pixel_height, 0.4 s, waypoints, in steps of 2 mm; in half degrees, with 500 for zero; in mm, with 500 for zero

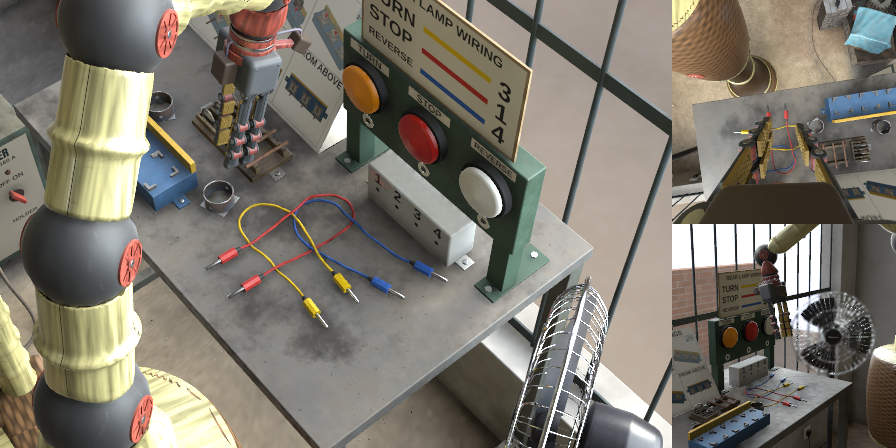R -157 1221 1077, -22 96 -15, -55 1 84, 37. Camera 2345, 0 80 61, 100 0 0

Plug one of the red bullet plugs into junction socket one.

R235183514500500500500
